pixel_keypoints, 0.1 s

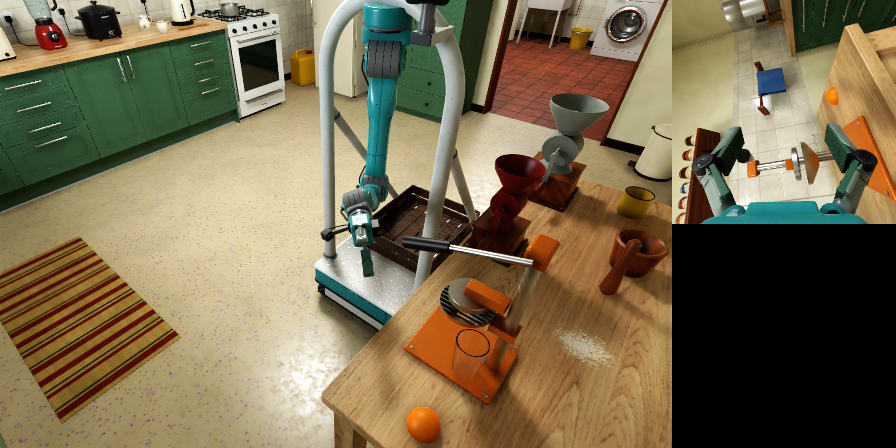R 69 83 914, 3 61 -79, 19 77 61, 96. Camera 1623, -1 -79 -62

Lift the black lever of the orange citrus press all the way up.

R534489500536494496545556481
